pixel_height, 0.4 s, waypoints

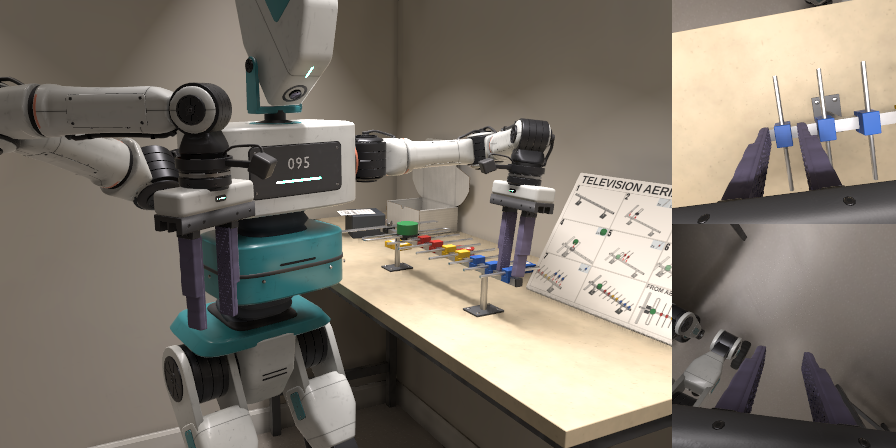R -162 272 739, 0 100 0, -54 0 -84, 46. L 339 337 1141, -12 99 -6, -40 1 92, 34. Base. Camera 452, 0 21 98, 100 1 0

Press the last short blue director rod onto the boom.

R212311179 L494222205500500500500 B500500500
